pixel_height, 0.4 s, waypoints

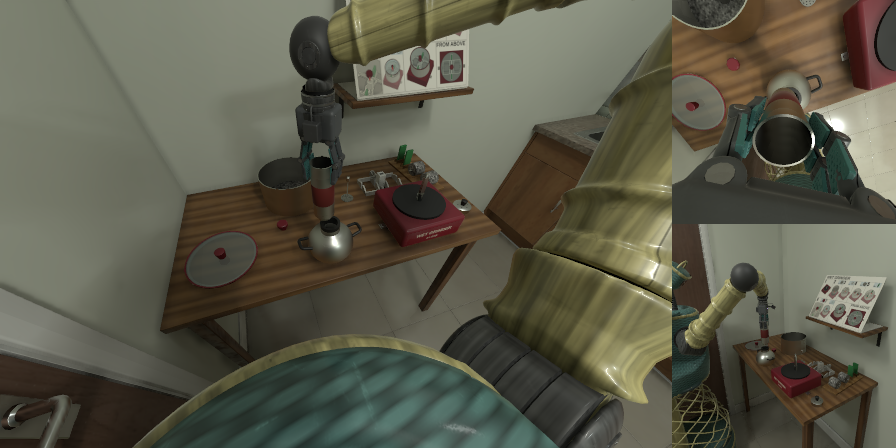R -34 302 465, 0 100 0, 94 0 -33, 57. Camera 602, 0 72 69, 100 0 0

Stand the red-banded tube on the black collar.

R327171298500500499487
